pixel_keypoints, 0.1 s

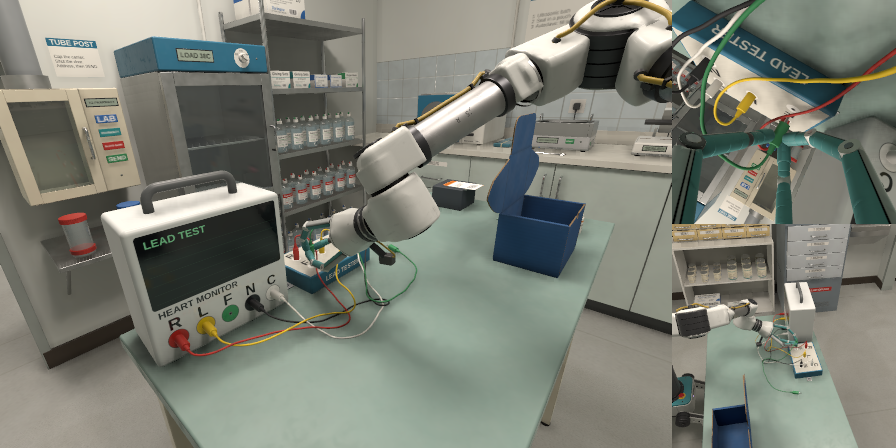R -57 54 705, -53 26 81, -75 30 -59, 5, tips 0 -18 197, 5 1 200, -2 1 200. Base. Camera 387, -4 -93 -36

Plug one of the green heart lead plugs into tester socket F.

R503525507482537515464549495t500519494i469483483m529483483 B500500500
